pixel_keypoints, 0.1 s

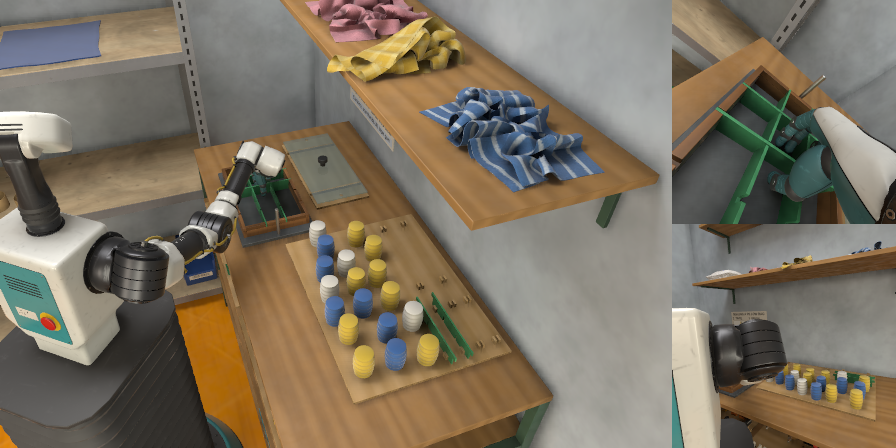R -246 -119 1790, -3 68 74, -35 -70 62, 34, tips 15 22 124, 24 71 126, 6 71 125, -10 40 65, -21 38 58. Base. Camera 1116, 0 -76 -65

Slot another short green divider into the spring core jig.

R421397495426446497422433493t500500499i500500500m501500500r500500500l500501501 B500500500
